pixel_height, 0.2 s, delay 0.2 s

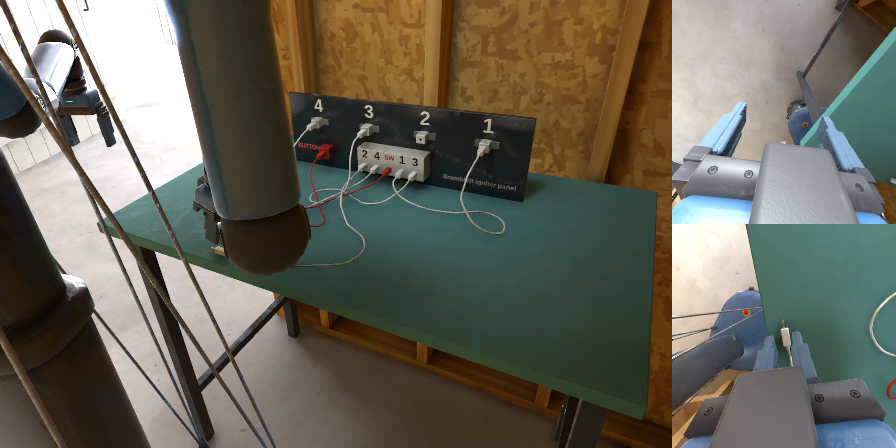R -264 493 786, -30 94 17, 50 0 87, 22. L -638 415 1124, 0 100 0, 98 0 -21, 94. Base. Camera 546, -4 53 85, 100 7 0

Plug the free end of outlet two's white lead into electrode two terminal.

R219235044 L091139132 B500500500
